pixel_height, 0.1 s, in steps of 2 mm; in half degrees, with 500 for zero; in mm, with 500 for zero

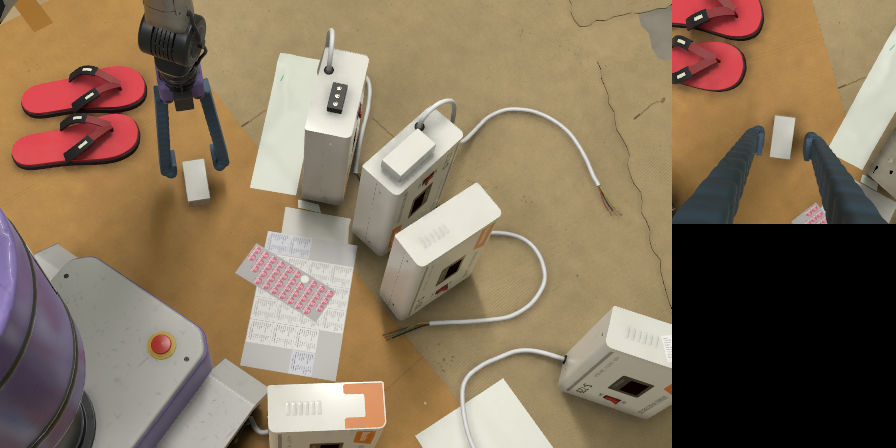R -199 1616 865, 0 100 -1, 98 1 21, 72. Camera 1718, 5 91 41, 100 -5 0

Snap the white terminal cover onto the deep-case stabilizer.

R194161048502500500500
